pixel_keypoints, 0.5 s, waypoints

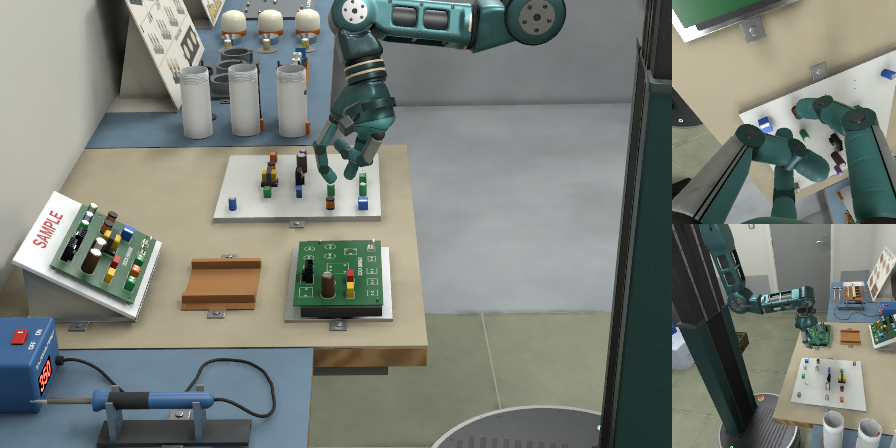R 15 -74 1711, -23 84 49, -64 -51 58, 32, tips 0 29 106, 19 11 152, -19 11 152. Base. Camera 749, -2 -90 -43

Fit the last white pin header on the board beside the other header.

R548292590533392597505366584t500500500i500500500m501500500 B500500500
